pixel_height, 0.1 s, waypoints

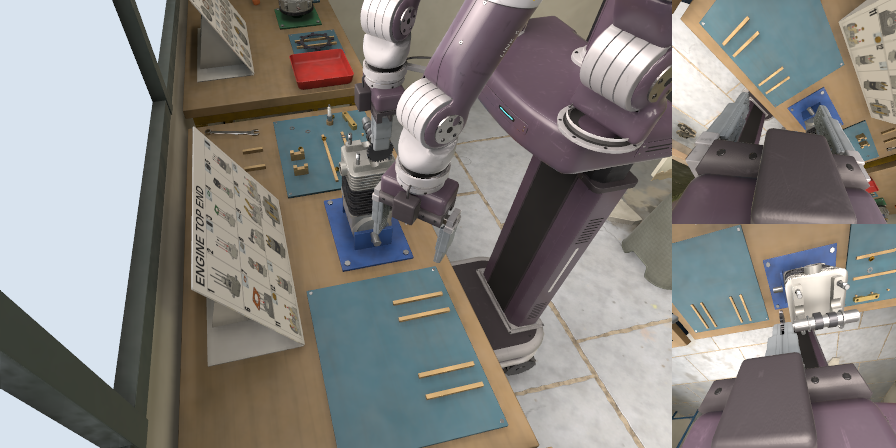R 71 478 623, 0 100 -1, -21 1 98, 3. L 104 505 417, 0 100 0, -83 0 56, 94. Base. Camera 787, -2 75 66, 100 2 0

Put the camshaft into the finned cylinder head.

R379144300501499501497 L409236282 B501501500
